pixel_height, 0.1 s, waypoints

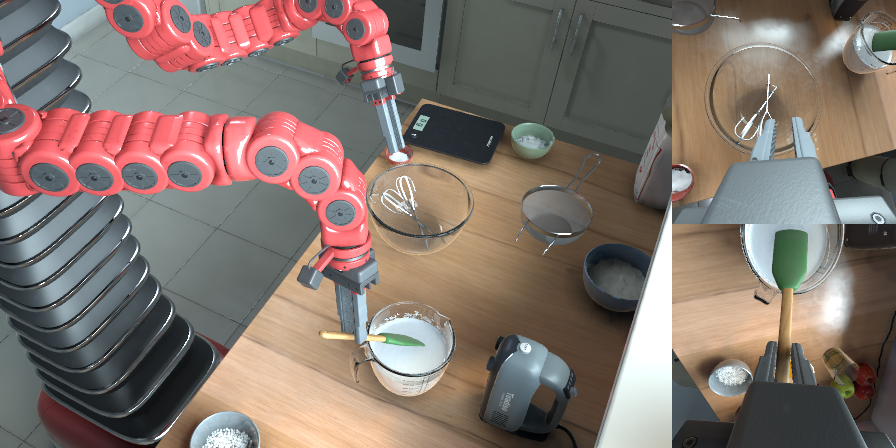R 24 868 606, 8 97 -24, 72 -22 -65, 16. L 114 879 1055, 26 83 -49, -53 -30 -80, 18. Camera 1093, 0 72 69, 100 0 0

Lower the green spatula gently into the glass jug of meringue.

R360336198498500502484 L395144214500500500500
